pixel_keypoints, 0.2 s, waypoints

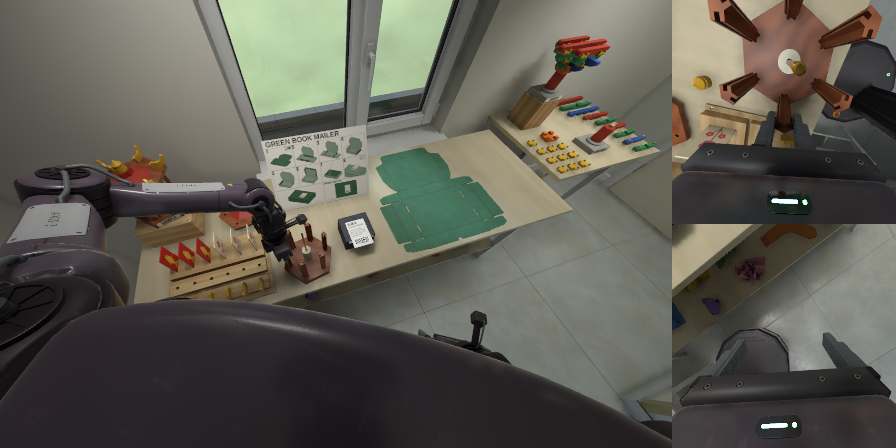R 293 314 608, 7 21 98, 97 19 -11, 110. L -173 100 751, 0 52 85, 45 76 -47, 24. Base. Camera 823, 0 -52 -85

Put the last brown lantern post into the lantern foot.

R628695500 L440518500451554494445532505 B500500500
